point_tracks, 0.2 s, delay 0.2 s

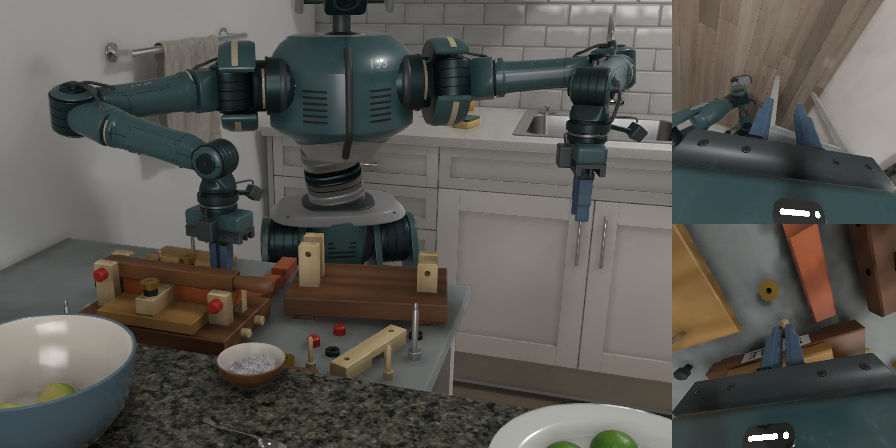R -198 90 1302, 1 95 32, 89 14 -43, 6. L 413 -22 1260, 1 95 31, -13 31 -94, 29. Base. Camera 543, -1 -95 -31
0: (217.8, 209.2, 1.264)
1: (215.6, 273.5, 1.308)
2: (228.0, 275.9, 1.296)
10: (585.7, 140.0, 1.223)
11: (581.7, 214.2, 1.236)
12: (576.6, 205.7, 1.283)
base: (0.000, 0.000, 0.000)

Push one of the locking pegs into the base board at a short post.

0: (217.6, 203.8, 1.261)
1: (216.9, 268.6, 1.303)
2: (226.4, 270.5, 1.294)
10: (578.3, 138.3, 1.224)
11: (571.3, 212.4, 1.236)
12: (569.0, 204.6, 1.282)
